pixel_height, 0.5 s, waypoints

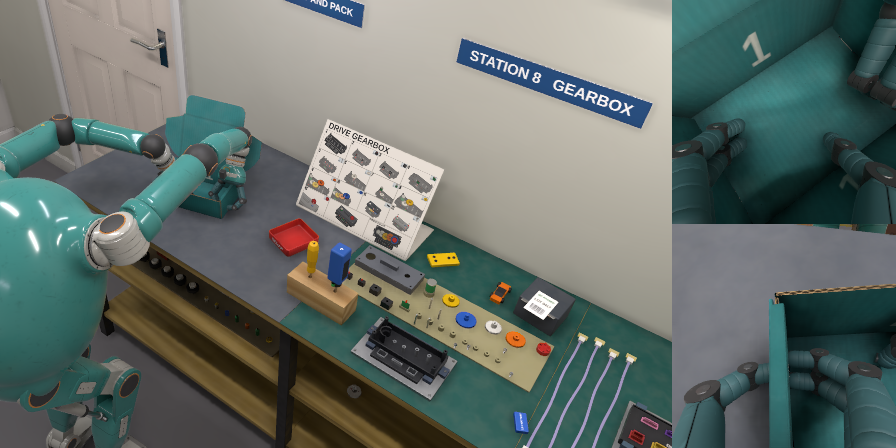R -248 1260 1526, -15 83 -54, -95 2 30, 4, tips 0 -11 129, 12 10 130, -12 11 129. L -379 1250 1598, 32 90 28, 57 5 -82, 85, tips 0 52 146, 12 -50 147, -12 -49 147. Base. Camera 1273, 6 64 76, 100 -9 0

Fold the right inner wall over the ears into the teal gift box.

R222210015516506496496t500509495i500492497m500494497 L185191028499505501501t500500500i500500500m500500500 B500500500
